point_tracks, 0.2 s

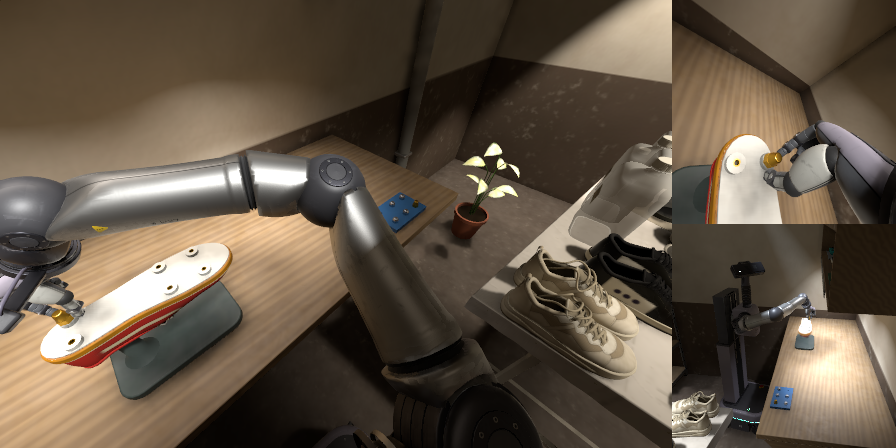R -387 124 354, 0 71 70, -100 0 0, 11, tips 13 23 104, 13 56 105, 6 36 62, -8 34 55. Base. Head -36 44. Camera 510, 0 -71 -70
0: (-22.0, 258.5, 0.270)
1: (73.6, 310.3, 0.354)
2: (51.8, 310.4, 0.354)
3: (0.013, 0.023, 0.104)
4: (0.013, 0.056, 0.105)
5: (0.006, 0.036, 0.062)
6: (-0.008, 0.034, 0.055)
base: (0.000, 0.000, 0.000)
head: (-0.630, 0.774)

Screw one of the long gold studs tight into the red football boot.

0: (-26.4, 261.1, 0.267)
1: (71.1, 312.7, 0.351)
2: (49.0, 312.8, 0.351)
head: (-0.628, 0.775)
